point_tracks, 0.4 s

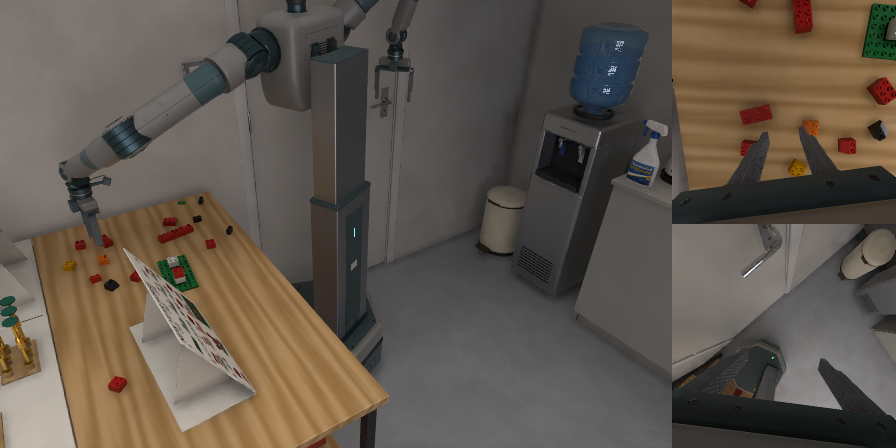R 246 -551 2205, 0 85 53, 96 14 -22, 128. L -824 47 1740, 1 84 54, 66 40 -64, 54. Base. Camera 1030, 0 -85 -53
0: (393.4, 68.4, 2.141)
1: (375.0, 94.8, 2.221)
2: (408.7, 97.7, 2.188)
10: (85.1, 206.6, 1.675)
11: (98.5, 241.3, 1.716)
12: (90.8, 232.3, 1.763)
base: (0.000, 0.000, 0.000)

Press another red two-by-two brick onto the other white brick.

0: (393.3, 68.4, 2.142)
1: (374.8, 94.8, 2.222)
2: (408.5, 97.7, 2.189)
10: (68.3, 206.8, 1.722)
11: (78.3, 241.7, 1.757)
12: (77.6, 231.1, 1.814)
